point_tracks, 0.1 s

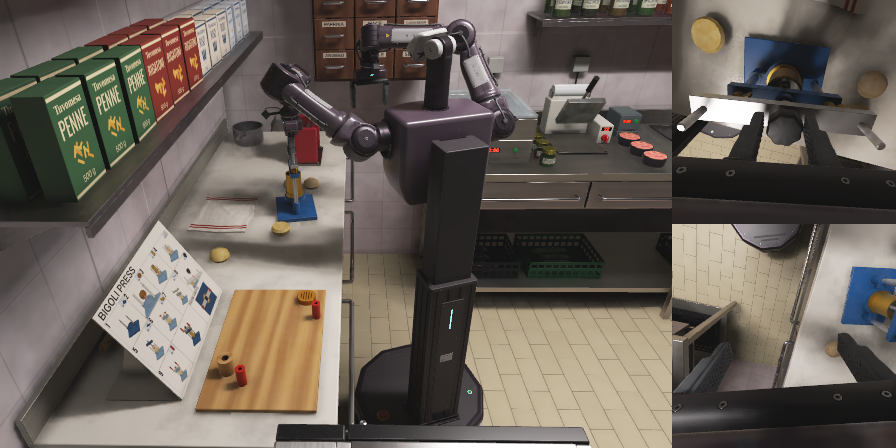R 122 -446 1805, 2 86 51, -96 16 -23, 110. L -168 -285 1864, 2 86 51, -18 -50 85, 41. Base. Camera 973, -2 -86 -51
0: (368.5, 68.5, 1.744)
1: (384.7, 99.9, 1.820)
2: (351.3, 103.7, 1.790)
10: (288.6, 117.3, 1.803)
11: (289.8, 145.1, 1.890)
12: (291.5, 151.0, 1.838)
base: (0.000, 0.000, 0.000)

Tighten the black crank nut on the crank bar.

0: (368.4, 68.6, 1.744)
1: (384.6, 99.9, 1.820)
2: (351.3, 103.8, 1.790)
10: (288.4, 117.3, 1.803)
11: (286.5, 145.6, 1.886)
12: (294.9, 150.3, 1.843)
